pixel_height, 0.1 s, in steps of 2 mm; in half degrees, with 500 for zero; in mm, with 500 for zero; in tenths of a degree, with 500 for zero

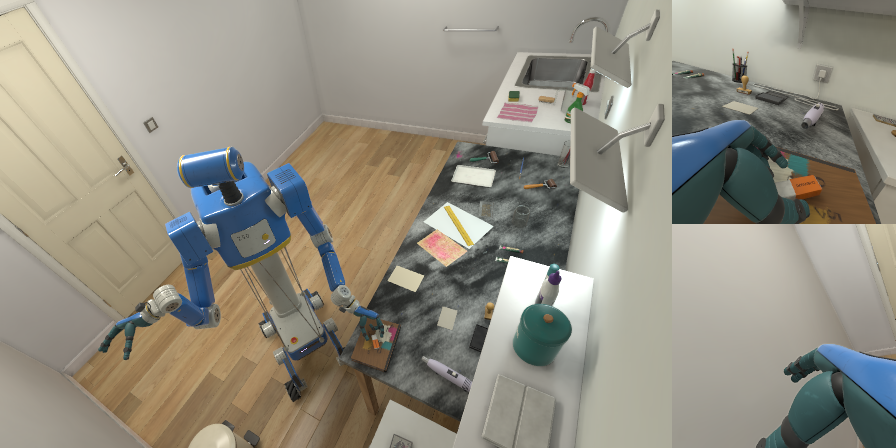R -877 943 489, -30 30 -91, -93 10 34, 96, tips 15 -12 123, 21 106 124, 4 106 125. L -78 1406 704, 11 62 -78, -99 0 -14, 29, tips 15 -17 124, 15 -78 125, 6 -44 73. Base. Camera 2217, -12 70 70, 99 17 0

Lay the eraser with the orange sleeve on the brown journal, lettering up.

R114351637500500500500 L372329423500500500512t500508500i500492500m500500500 B500500500
